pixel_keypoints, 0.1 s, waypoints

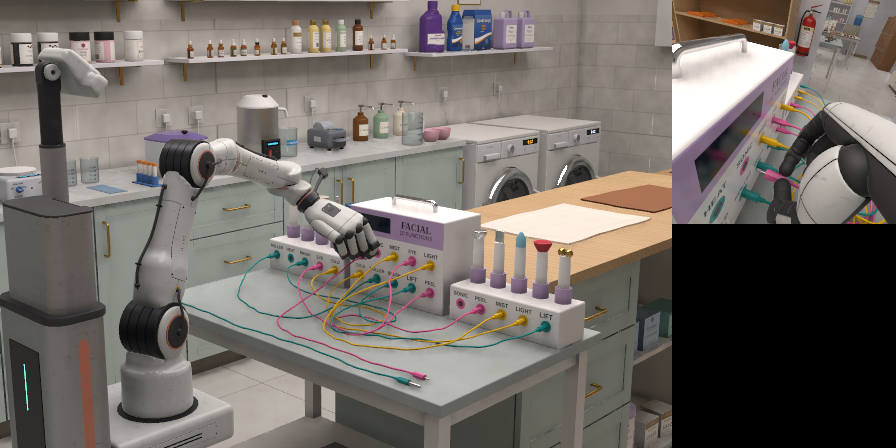R 70 91 2425, 37 82 43, 71 5 -71, 0, tips 25 51 155, 26 77 157, 9 64 90, -15 61 80, -32 59 73. Base. Camera 746, 0 -98 -22

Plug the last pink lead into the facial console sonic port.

R513490504525549502531550502t501504498i501495497m500500500r500500499l501500500 B500500501
